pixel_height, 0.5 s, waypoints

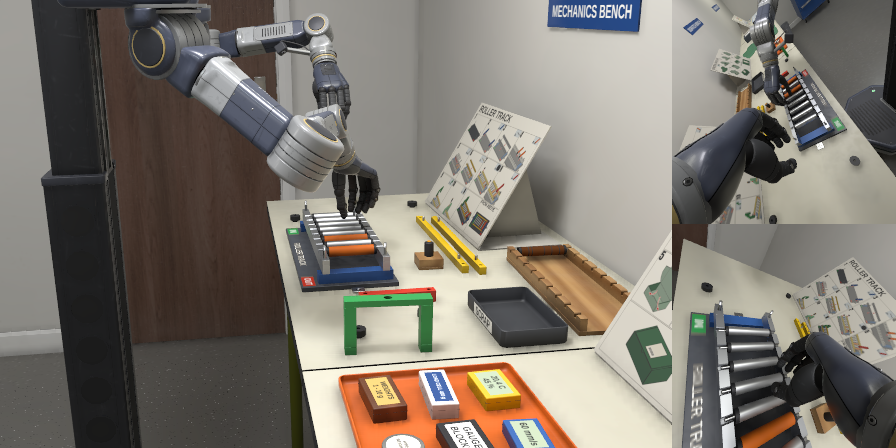R 21 412 1544, -1 100 8, 51 -6 86, 24, tips 15 27 124, 21 66 126, 4 66 126, -13 67 122, -28 68 110. L -31 262 1802, 0 100 0, -24 0 97, 26, tips 15 -26 125, 21 -67 126, 4 -67 125, -13 -68 122, -27 -69 109. Base. Camera 511, 0 28 96, 100 2 0

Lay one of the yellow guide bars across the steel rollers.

R428207091493565502501t500500500i500500500m500500500r500500500l500500500 L324120249500500500501t500500500i500500500m500500500r500500500l500500500 B500500500
